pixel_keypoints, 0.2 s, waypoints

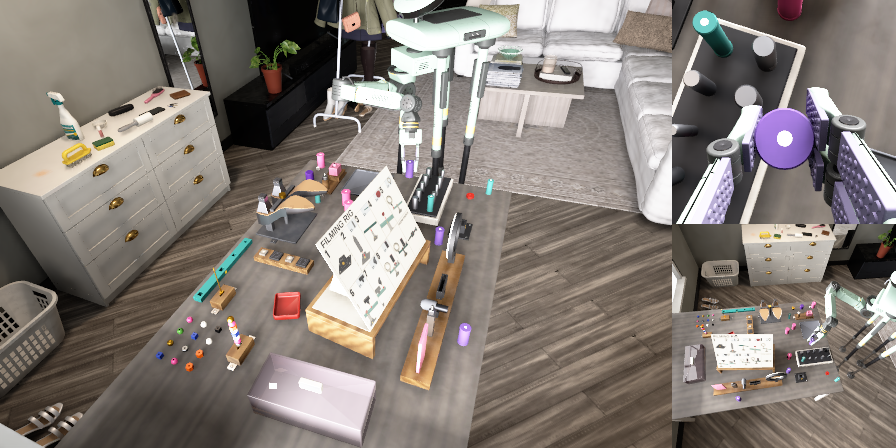R 294 -225 1686, 1 99 16, -99 -1 11, 30. Base. Camera 1063, -6 -78 -62

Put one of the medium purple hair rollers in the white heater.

R573369500578414500568415500 B473526510
